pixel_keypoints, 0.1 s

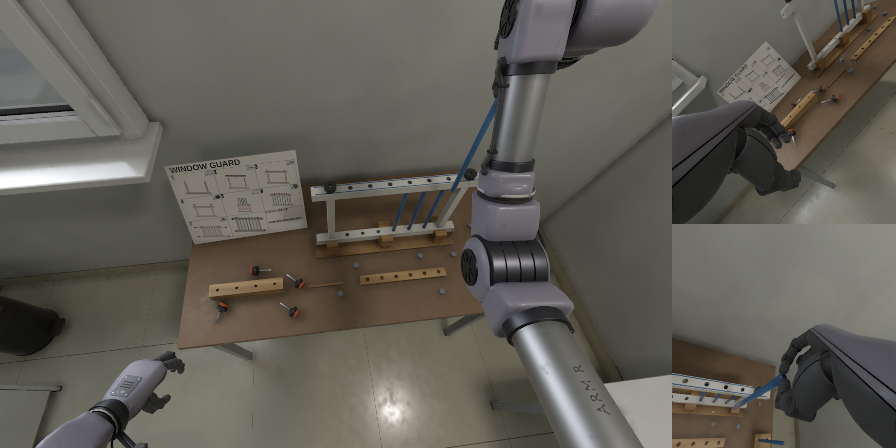R 298 -224 540, 0 51 86, 24 -84 49, 0, tips 15 36 108, 22 56 110, 5 45 63, -12 43 56, -28 40 51. L -357 345 641, 0 50 87, -15 86 -49, 41, tips 15 -19 124, 23 -74 125, 5 -75 126, -11 -40 66, -27 -38 59. Base. Head -6 60. Camera 990, 0 -50 -87

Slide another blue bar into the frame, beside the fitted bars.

R669176473636295479636284479t504516491i499485490m500500500r500500500l500500501 L303732500330757503340715498t500500500i500500500m500499500r500500499l500500500 B500500500
